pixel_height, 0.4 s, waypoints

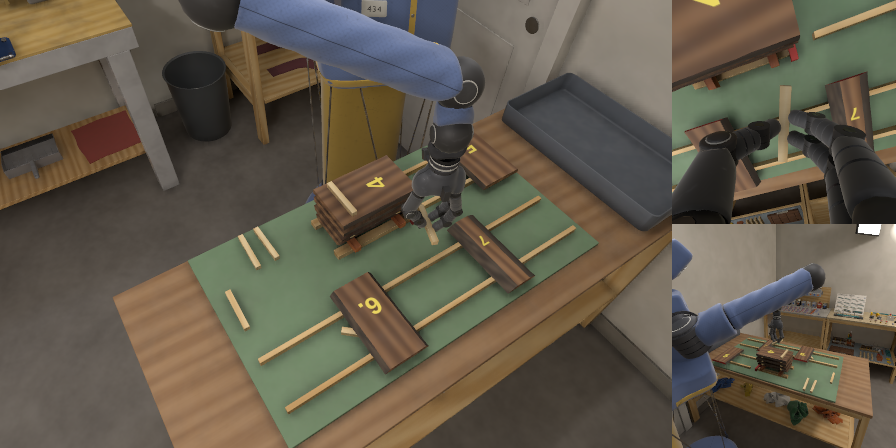R 220 875 669, 0 100 -1, 98 0 19, 8, tips 0 -16 175, 15 14 177, -15 15 177. Base. Camera 1032, 1 80 60, 100 -1 0

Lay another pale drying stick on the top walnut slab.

R403179192502471501492t500523489i500480491m500482492 B500500500
